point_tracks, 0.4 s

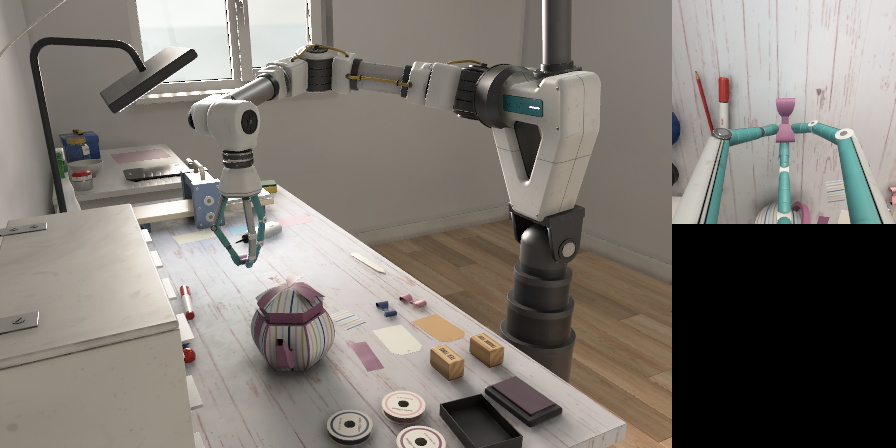R -188 76 1174, 2 95 32, 100 0 -7, 19, tips 0 -15 199, 15 10 199, -13 8 199. Base. Camera 532, -3 -94 -33
0: (240.8, 204.5, 1.135)
1: (235.9, 259.3, 1.176)
2: (254.4, 259.4, 1.173)
3: (0.000, -0.015, 0.199)
4: (0.015, 0.010, 0.199)
5: (-0.013, 0.008, 0.199)
base: (0.000, 0.000, 0.000)

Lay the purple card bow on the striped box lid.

0: (253.9, 183.7, 1.027)
1: (252.2, 245.0, 1.066)
2: (264.8, 244.9, 1.065)
3: (0.000, -0.011, 0.198)
4: (0.010, 0.005, 0.197)
5: (-0.010, 0.007, 0.198)
